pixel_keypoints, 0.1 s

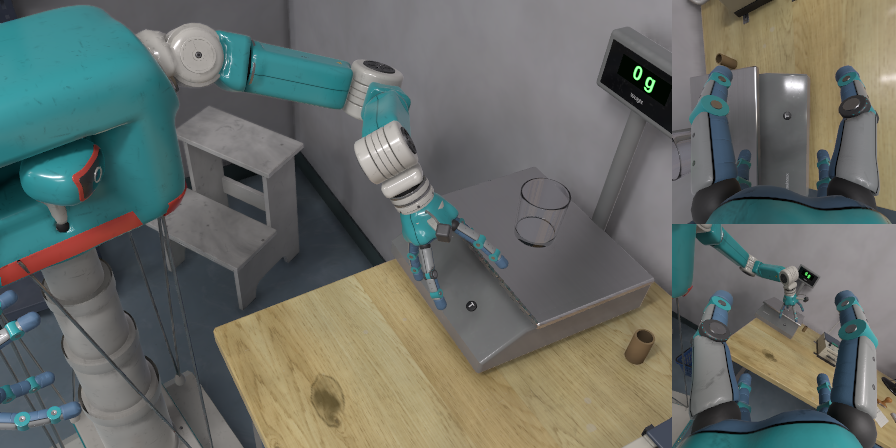R -311 135 691, 76 -39 51, 60 73 -34, 126, tips 0 -73 123, 72 0 123, 0 72 123, -72 0 123. L 181 66 990, 53 77 37, -45 62 -64, 126, tips 0 73 123, 73 0 123, 0 -73 123, -73 0 123. Camera 1785, 0 -72 -69

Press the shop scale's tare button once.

done
